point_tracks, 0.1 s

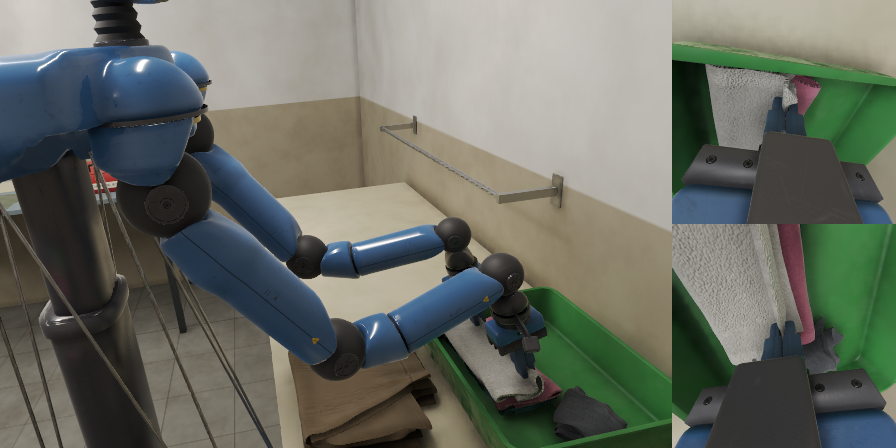R 365 278 950, 34 85 40, 92 -40 7, 5. L 323 214 1124, 34 86 39, 91 -40 7, 5. Base. Camera 702, -7 -93 -36
0: (511.8, 318.6, 0.903)
1: (518.2, 369.6, 0.949)
2: (529.8, 364.1, 0.951)
10: (463.6, 273.7, 1.077)
11: (481.1, 314.2, 1.125)
12: (471.4, 318.7, 1.123)
base: (0.000, 0.000, 0.000)

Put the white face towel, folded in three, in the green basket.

0: (512.5, 318.6, 0.903)
1: (518.8, 369.6, 0.949)
2: (530.0, 364.4, 0.951)
10: (464.4, 273.6, 1.079)
11: (480.6, 314.6, 1.126)
12: (472.8, 318.2, 1.125)
